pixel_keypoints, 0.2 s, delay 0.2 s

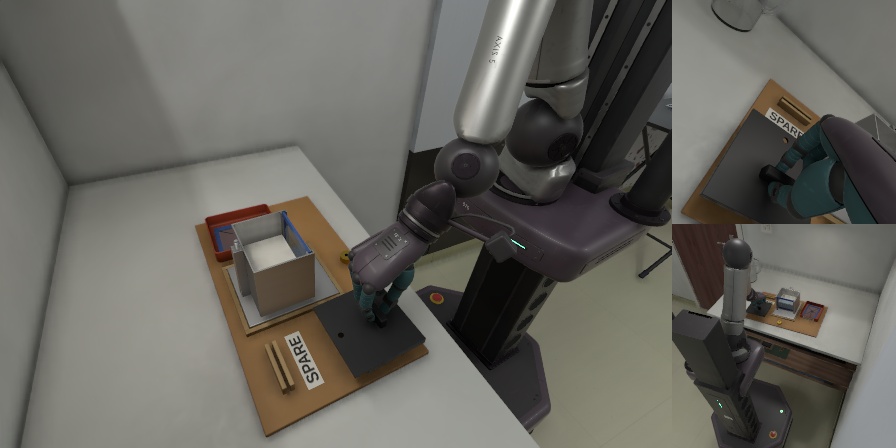R 60 128 521, -4 77 64, -89 26 -37, 1, tips 15 35 124, 16 58 126, 7 45 63, -10 41 57, -22 41 51. Camera 1240, 3 -77 -63

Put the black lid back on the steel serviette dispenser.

R552512454547604460536611463t502511497i501490496m500500500r499501499l501499501
